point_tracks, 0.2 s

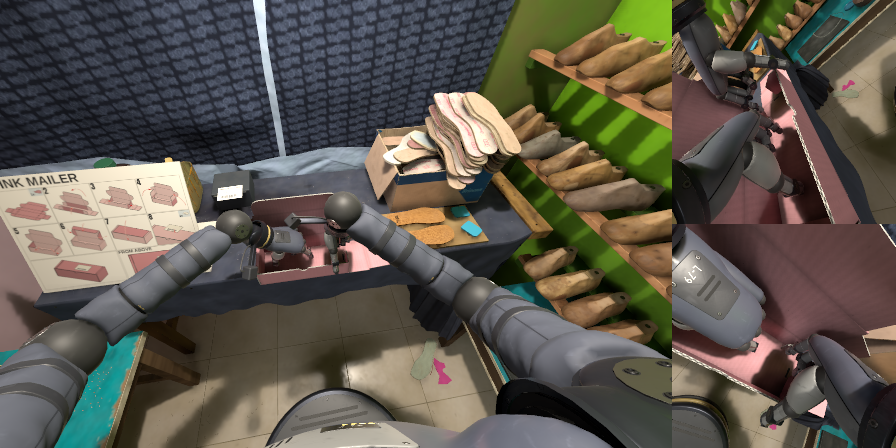R -6 82 681, 4 84 54, -11 -54 84, 69, tips 15 -12 123, 16 102 125, 6 43 75, -10 40 67, -21 39 60. L -119 101 713, -3 52 85, -97 19 -15, 58, tips 13 3 124, 14 -96 126, 6 -44 73, -10 -41 65, -21 -40 58. Base. Head -10 50. Camera 1376, 0 -65 -76
0: (330.7, 215.4, 0.616)
1: (334.5, 264.4, 0.644)
2: (331.1, 243.3, 0.718)
3: (0.015, -0.012, 0.123)
4: (0.016, 0.102, 0.125)
5: (0.006, 0.043, 0.075)
6: (-0.010, 0.040, 0.067)
7: (-0.021, 0.039, 0.060)
10: (287.7, 238.8, 0.611)
11: (279.4, 261.7, 0.707)
12: (306.7, 255.9, 0.719)
13: (0.013, 0.003, 0.124)
14: (0.014, -0.096, 0.126)
15: (0.006, -0.044, 0.073)
16: (-0.010, -0.041, 0.065)
17: (-0.021, -0.040, 0.058)
base: (0.000, 0.000, 0.000)
head: (-0.176, 0.872)

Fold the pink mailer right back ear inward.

0: (339.1, 218.6, 0.609)
1: (345.1, 267.8, 0.637)
2: (338.1, 246.2, 0.712)
3: (0.016, -0.011, 0.124)
4: (0.016, 0.106, 0.124)
10: (287.6, 241.6, 0.620)
11: (278.9, 264.2, 0.716)
12: (306.3, 258.5, 0.728)
13: (0.015, 0.004, 0.124)
14: (0.014, -0.097, 0.125)
